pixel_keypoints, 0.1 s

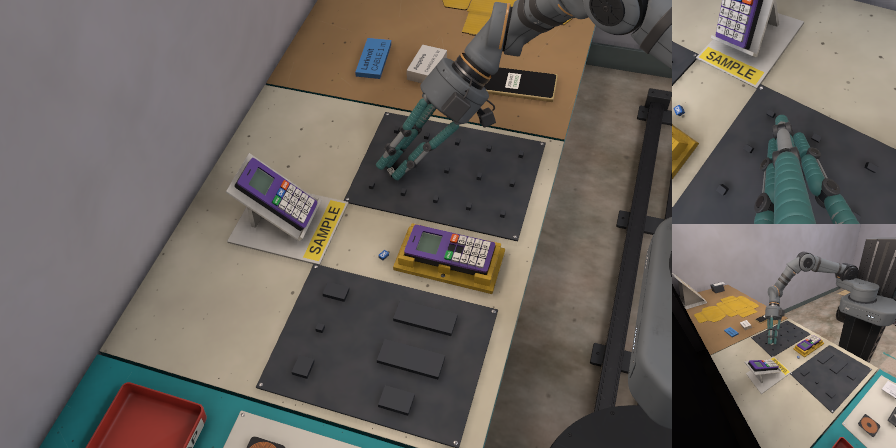R 96 -102 1426, -59 70 41, -69 -70 20, 25. Camera 1830, -7 -65 -76

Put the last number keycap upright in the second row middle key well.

R598333500565427500543395501
